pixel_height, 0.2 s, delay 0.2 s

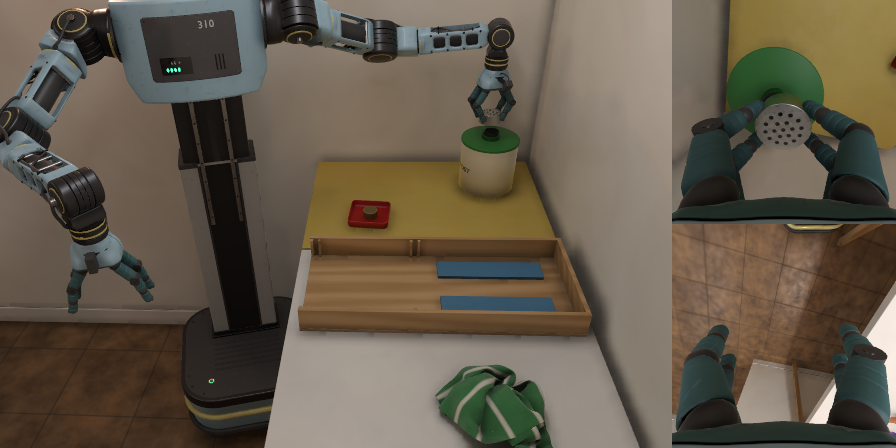R -440 708 815, 0 100 0, 98 0 19, 112, tips 19 -66 131, 19 66 131, -19 66 131, -19 -66 131. L 395 696 1504, -1 100 -1, -98 -1 -19, 37, tips 20 26 129, 19 -28 131, -19 -27 131, -19 26 130. Base. Camera 928, -2 57 82, 100 4 0

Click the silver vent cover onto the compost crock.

R110294220500500500500 L492117219501500499485t499464481i500554460m500554460r500448462 B500500500
